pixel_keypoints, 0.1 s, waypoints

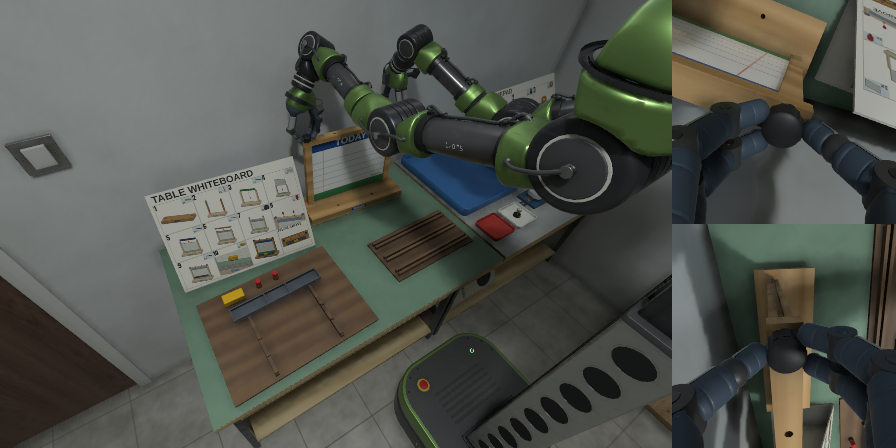R 187 -367 1110, 4 74 67, 49 57 -65, 21, tips 0 -19 146, 12 18 147, -12 20 147. L -91 -267 1013, 5 64 77, -76 53 -39, 21, tips 0 20 146, 12 -18 147, -12 -17 147. Base. Camera 874, 1 -68 -73

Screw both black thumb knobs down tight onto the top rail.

R559277501555332496556335505t500511496i500495497m500493497 L463312504465369507472365496t500486495i500508497m500509497 B500500500
